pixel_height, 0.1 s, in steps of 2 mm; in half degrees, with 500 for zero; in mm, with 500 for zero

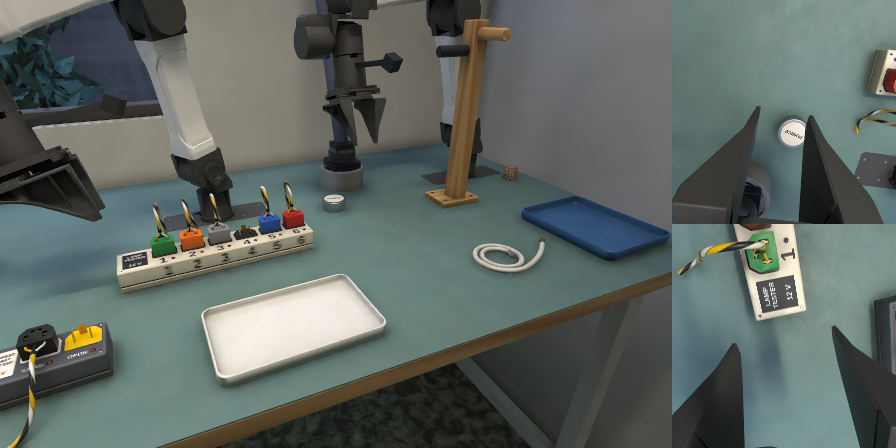R -334 233 522, 31 95 -5, 43 -19 -88, 72. L 51 195 734, 9 97 -22, -93 1 -36, 37. Camera 1156, 0 45 89, 100 1 0

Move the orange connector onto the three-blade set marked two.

done
